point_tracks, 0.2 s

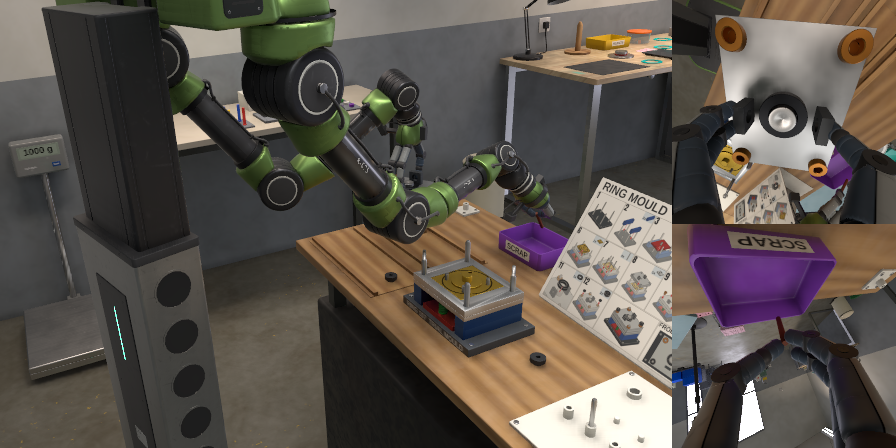R 501 -32 1629, 41 34 85, -69 -49 53, 3, tips 0 -8 145, 12 9 146, -12 15 147. L 177 -111 1607, -1 94 33, 57 -27 78, 90, tips 0 50 145, 12 -57 147, -12 -57 147. Base. Camera 1611, -5 -91 -41
0: (529.3, 191.8, 1.528)
1: (541.0, 212.6, 1.623)
2: (533.0, 208.0, 1.635)
3: (0.000, -0.008, 0.145)
4: (0.012, 0.009, 0.146)
5: (-0.012, 0.015, 0.147)
10: (409.8, 129.0, 1.567)
11: (417.9, 172.9, 1.650)
12: (396.2, 182.5, 1.564)
13: (0.000, 0.050, 0.145)
14: (0.012, -0.057, 0.147)
15: (-0.012, -0.057, 0.147)
base: (0.000, 0.000, 0.000)

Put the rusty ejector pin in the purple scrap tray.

0: (529.7, 196.8, 1.538)
1: (541.5, 214.9, 1.635)
2: (534.8, 210.8, 1.645)
3: (0.000, -0.005, 0.144)
4: (0.012, 0.004, 0.144)
10: (409.3, 126.3, 1.563)
11: (416.1, 171.0, 1.640)
12: (397.2, 179.3, 1.566)
13: (0.000, 0.003, 0.133)
14: (0.012, -0.014, 0.142)
15: (-0.012, -0.014, 0.142)
